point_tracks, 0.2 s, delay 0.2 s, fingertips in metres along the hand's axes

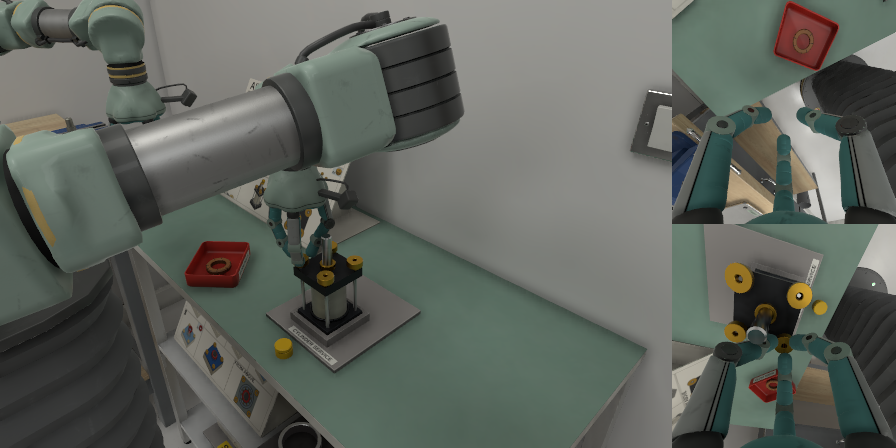R -55 43 766, 2 86 51, -89 24 -38, 16, tips 0 -17 147, 14 8 146, -13 9 146. L -338 -106 890, 2 87 50, 70 34 -63, 34, tips 0 25 146, 21 -13 147, -22 -13 147. Base. Camera 566, -3 -86 -50
0: (294.5, 180.7, 0.705)
1: (310.1, 247.5, 0.773)
2: (288.5, 253.7, 0.759)
3 thumb: (0.000, -0.017, 0.147)
4 index: (0.014, 0.008, 0.146)
5 middle: (-0.013, 0.009, 0.146)
10: (132.8, 98.4, 0.831)
11: (155.0, 168.3, 0.873)
12: (141.2, 160.4, 0.907)
13 thumb: (0.000, 0.025, 0.146)
14 index: (0.021, -0.013, 0.147)
15 middle: (-0.022, -0.013, 0.147)
base: (0.000, 0.000, 0.000)

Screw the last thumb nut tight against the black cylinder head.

0: (294.7, 177.8, 0.703)
1: (307.2, 242.6, 0.777)
2: (292.0, 254.0, 0.750)
3 thumb: (0.000, -0.016, 0.146)
4 index: (0.015, 0.008, 0.147)
5 middle: (-0.015, 0.008, 0.147)
10: (133.3, 98.3, 0.831)
11: (155.4, 168.2, 0.874)
12: (141.6, 160.2, 0.908)
13 thumb: (0.000, 0.025, 0.147)
14 index: (0.022, -0.013, 0.147)
